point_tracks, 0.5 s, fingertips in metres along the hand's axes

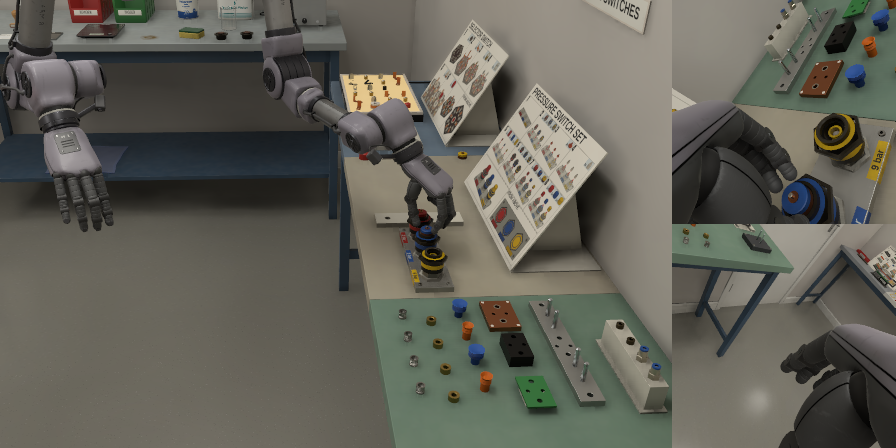R -421 -29 1209, -1 87 49, 55 41 -73, 96, tips 15 -12 123, 26 105 124, 5 106 125, -16 106 122, -40 102 103. L 186 -1 1431, -1 87 48, -84 -27 47, 28, tips 15 -24 124, 22 -68 125, 5 -66 125, -12 -43 55, -28 -40 51. Base. Camera 781, 1 -87 -49
0: (79.7, 141.3, 1.150)
1: (81.5, 193.1, 1.251)
2: (101.5, 219.7, 1.166)
3 thumb: (0.015, -0.012, 0.123)
4 index: (0.026, 0.105, 0.124)
5 middle: (0.005, 0.106, 0.125)
6 ring: (-0.016, 0.106, 0.122)
7 little: (-0.040, 0.102, 0.103)
10: (430.5, 168.8, 1.373)
11: (415.6, 219.2, 1.442)
12: (436.6, 225.6, 1.420)
13 thumb: (0.015, -0.024, 0.124)
14 index: (0.022, -0.068, 0.125)
15 middle: (0.005, -0.066, 0.125)
16 ring: (-0.012, -0.043, 0.055)
17 little: (-0.028, -0.040, 0.051)
base: (0.000, 0.000, 0.000)

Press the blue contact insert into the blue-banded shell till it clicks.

0: (79.8, 141.2, 1.150)
1: (81.4, 193.2, 1.250)
2: (101.5, 219.7, 1.166)
10: (430.7, 166.5, 1.368)
11: (415.8, 217.2, 1.437)
12: (436.8, 223.5, 1.415)
13 thumb: (0.015, -0.026, 0.124)
14 index: (0.022, -0.069, 0.125)
15 middle: (0.005, -0.068, 0.126)
16 ring: (-0.012, -0.041, 0.065)
17 little: (-0.027, -0.038, 0.058)
